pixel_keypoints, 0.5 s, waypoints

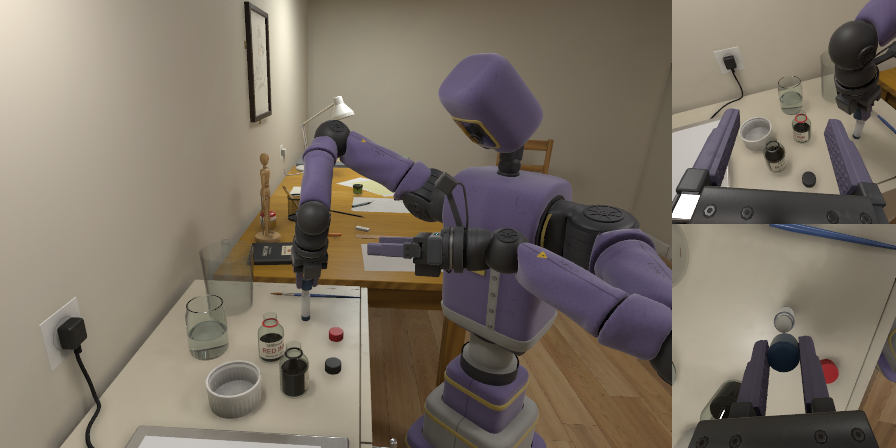R -62 123 890, -11 75 65, 96 -8 26, 23. L 70 33 641, -95 -3 32, 32 -8 94, 68. Camera 1323, 2 -94 -34

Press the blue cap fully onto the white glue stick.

R473524522461585522476582519 L625536501550525501538537501
